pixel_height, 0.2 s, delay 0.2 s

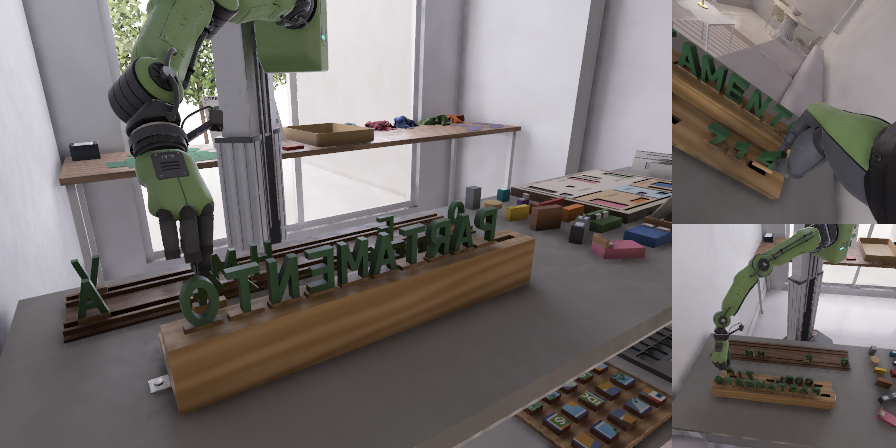R -168 203 454, 0 100 0, 49 0 -87, 3, tips 15 33 124, 16 57 125, 6 43 72, -10 40 64. Base. Camera 321, -1 32 95, 100 3 0

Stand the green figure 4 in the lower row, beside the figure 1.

R199269113500500500497t500503500i500499500m500500500r500500500
